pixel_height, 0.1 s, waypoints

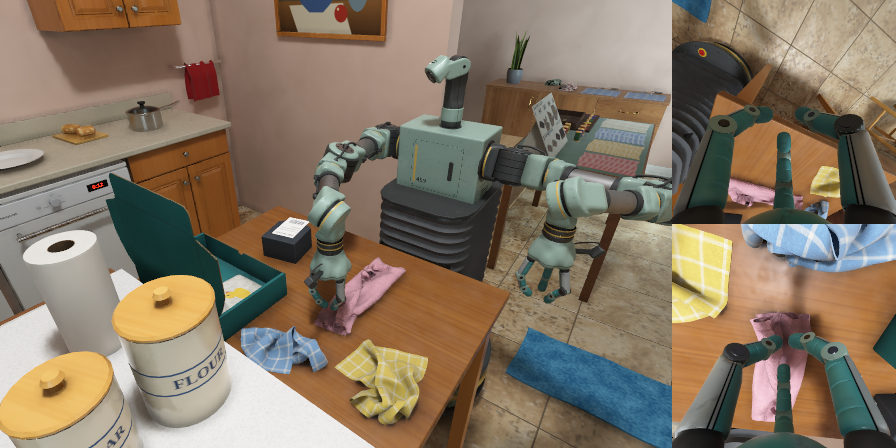R -20 635 730, 0 100 -4, -54 3 84, 27, tips 0 -10 147, 13 7 148, -34 19 149. L 461 590 708, 0 100 0, 38 0 -93, 30, tips 0 23 146, 20 -12 146, -20 -12 147. Base. Camera 710, -1 50 87, 100 1 0

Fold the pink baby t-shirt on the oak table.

R331301076499500500508t500503499i494496499m480511498 L539290120500499499499t500500500i499500501m500501500 B500500500
